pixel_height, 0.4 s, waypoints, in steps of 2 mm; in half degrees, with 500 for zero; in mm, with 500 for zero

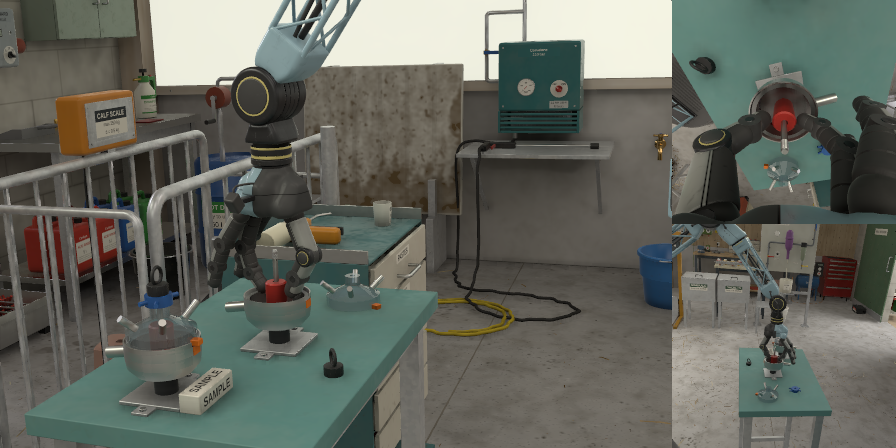R -103 363 1229, -2 100 1, -82 -2 57, 35, tips 0 -30 176, 30 97 175, 0 28 178, -30 97 175. Camera 1302, -1 22 98, 100 4 0

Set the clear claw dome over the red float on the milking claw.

R276279471500500500509t500495500i500526484m500504500r500525484
